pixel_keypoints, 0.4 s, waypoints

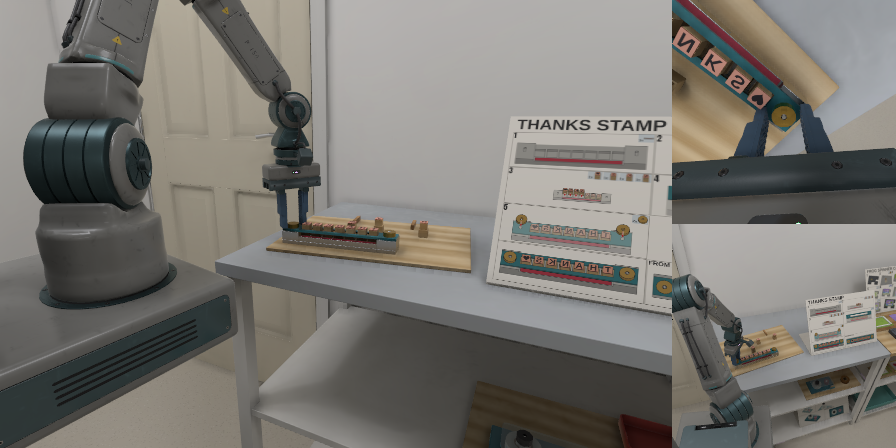R -91 -7 838, 0 96 28, -88 14 -46, 33. Base. Camera 276, 0 -96 -27

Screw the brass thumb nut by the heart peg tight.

R455409501461488518452499481
